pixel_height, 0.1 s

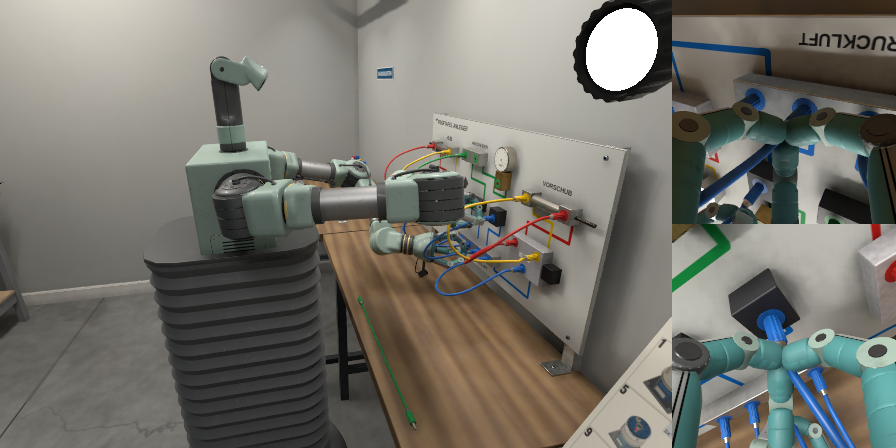R 364 361 948, 91 40 7, -31 79 -53, 0, tips 0 -8 134, 7 3 132, -9 2 131. L 355 481 1001, 95 5 -31, 25 49 84, 0, tips 0 8 134, 9 -2 132, -6 -3 132. Base. Camera 610, -1 35 93, 100 4 0

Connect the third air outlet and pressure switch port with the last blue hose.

R478219248500501500523t500521479i472486472m528486472 L464252129500499500523t500480480i471514473m526514471 B500500500
